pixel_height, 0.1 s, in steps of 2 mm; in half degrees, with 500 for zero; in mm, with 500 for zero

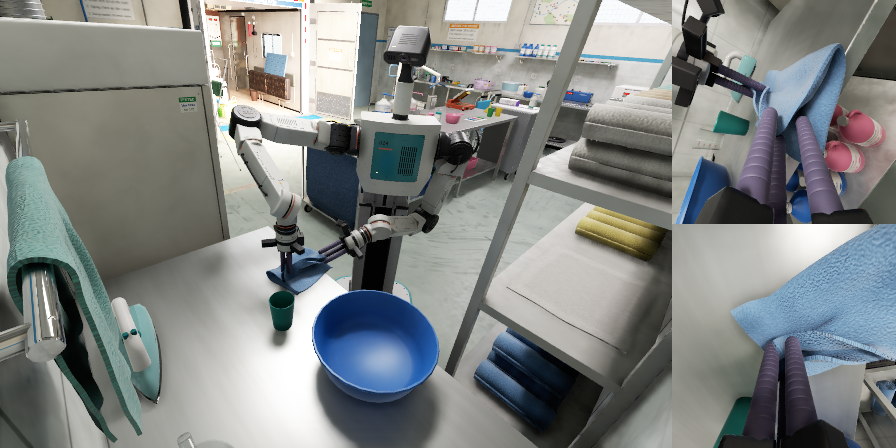R -127 694 859, 0 100 0, 26 0 97, 10. L -7 699 945, -86 31 -41, -11 67 74, 28. Camera 1591, 3 51 86, 100 -6 0

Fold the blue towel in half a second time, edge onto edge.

R286268448500500500495 L327254449500500500508
